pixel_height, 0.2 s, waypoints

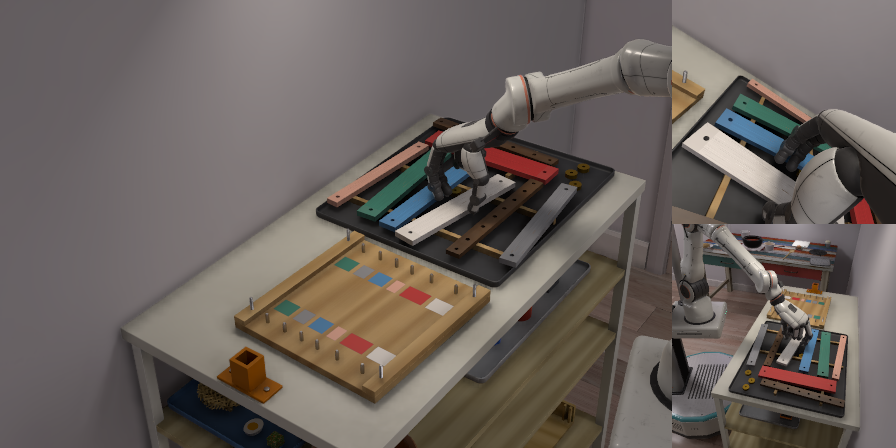R 196 1079 1703, -1 100 1, -67 -1 74, 57, tips 21 27 176, 34 106 178, 9 106 178, -14 57 94, -30 55 85. Base. Camera 1132, -2 55 83, 100 4 0

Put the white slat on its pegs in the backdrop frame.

R457203037500501501499t500500500i500500500m500500500r500500500l500500500 B500500500
